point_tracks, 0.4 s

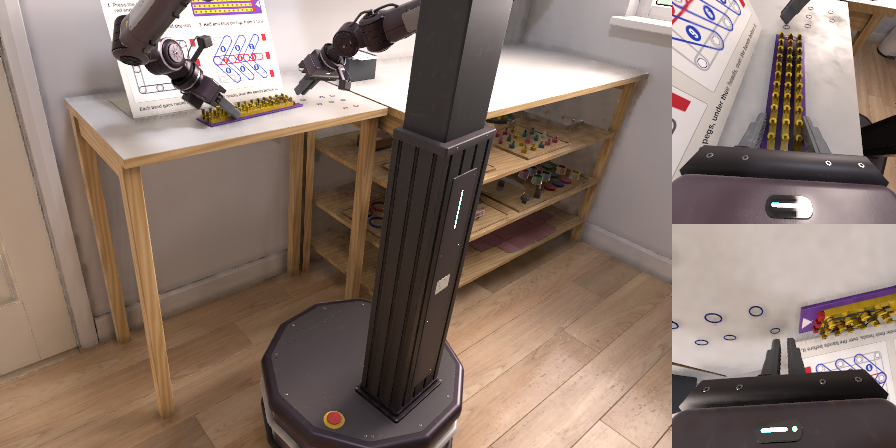R -93 -364 1364, -60 40 69, -69 18 -70, 9. L -260 -274 1211, 47 35 81, 71 40 -58, 50. Base. Camera 1216, 7 -86 -51
0: (326.6, 61.2, 1.281)
1: (304.4, 88.7, 1.374)
2: (296.5, 88.6, 1.354)
10: (192.0, 80.1, 1.114)
11: (235.6, 112.9, 1.190)
12: (218.7, 105.0, 1.231)
base: (0.000, 0.000, 0.000)

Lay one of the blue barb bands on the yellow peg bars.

0: (328.2, 62.2, 1.287)
1: (304.1, 90.0, 1.376)
2: (296.2, 89.0, 1.354)
10: (193.7, 85.0, 1.117)
11: (236.4, 118.4, 1.194)
12: (219.5, 110.4, 1.234)
